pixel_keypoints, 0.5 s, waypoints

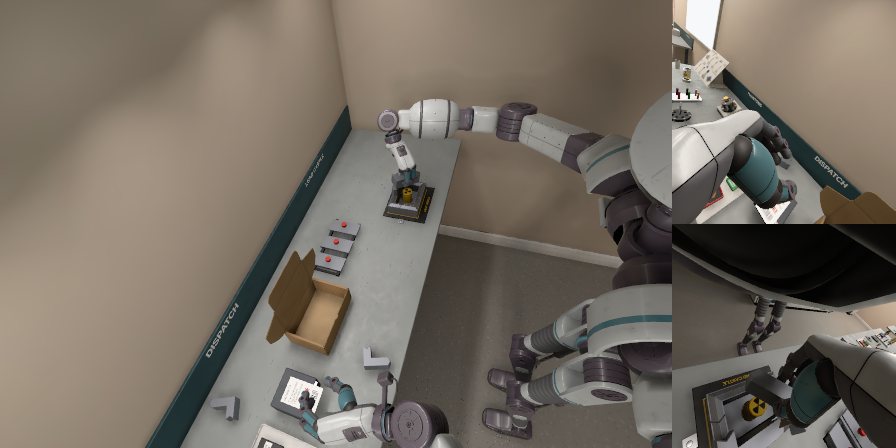R 287 -191 1436, 14 57 81, 32 75 -58, 19, tips 21 38 153, 34 77 154, 8 77 155. L -38 384 791, -40 -13 91, 78 -56 27, 36, tips 22 -30 153, 34 -86 154, 9 -86 154. Base. Camera 1204, -17 -61 -77

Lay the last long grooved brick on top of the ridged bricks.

R576403484572432481577437488t504533487i497484494m499483492 L505802495491740495474761497t500500500i500499500 B500500500
